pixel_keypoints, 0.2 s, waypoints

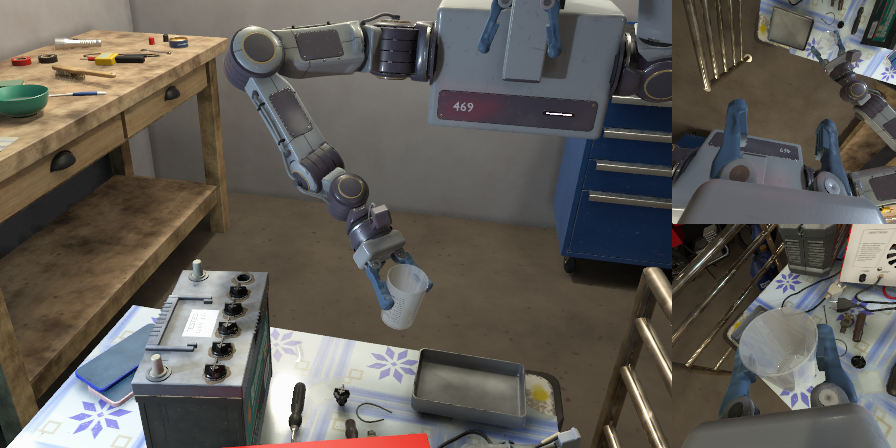R 104 102 910, 49 81 -33, -82 28 -50, 61. L 236 -230 780, -1 88 48, -97 -12 20, 72. Base. Camera 699, 1 -88 -48

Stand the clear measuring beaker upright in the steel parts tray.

R566555503633627492602655493 L697110500645229500718236500
